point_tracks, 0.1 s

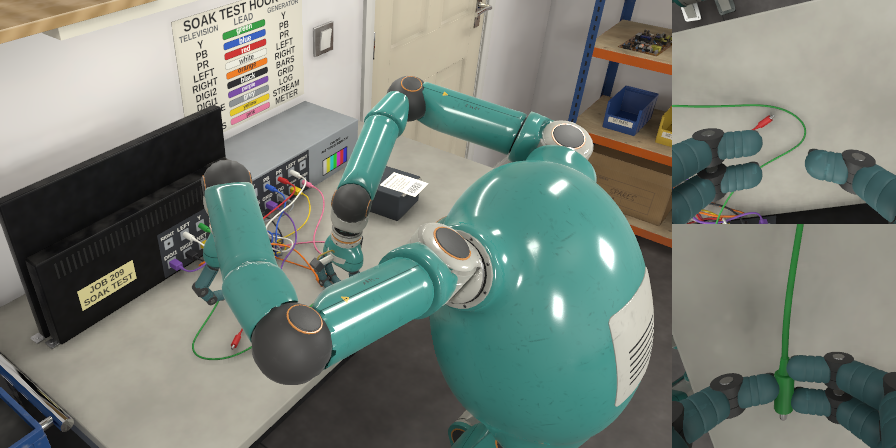R 4 141 1345, -11 76 64, -70 -51 50, 5, tips 0 -12 128, 12 10 130, -12 11 130. L -176 119 1102, -7 76 65, -80 35 -49, 26, tips 0 22 129, 12 -21 131, -12 -21 131. Base. Camera 1785, 1 -82 -57
0: (343.4, 248.1, 1.269)
1: (341.1, 294.2, 1.339)
2: (332.6, 287.4, 1.351)
3: (0.000, -0.012, 0.128)
4: (0.012, 0.010, 0.130)
5: (-0.012, 0.011, 0.130)
10: (229.1, 240.8, 1.024)
11: (219.7, 298.5, 1.090)
12: (243.4, 287.7, 1.113)
13: (0.000, 0.022, 0.129)
14: (0.012, -0.021, 0.131)
15: (-0.012, -0.021, 0.131)
base: (0.000, 0.000, 0.000)

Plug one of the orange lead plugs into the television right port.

0: (341.8, 225.0, 1.237)
1: (338.6, 273.1, 1.308)
2: (331.5, 267.9, 1.318)
3: (0.000, -0.001, 0.122)
4: (0.012, 0.000, 0.125)
5: (-0.012, 0.000, 0.125)
10: (229.2, 240.9, 1.024)
11: (219.7, 298.6, 1.090)
12: (243.6, 287.7, 1.113)
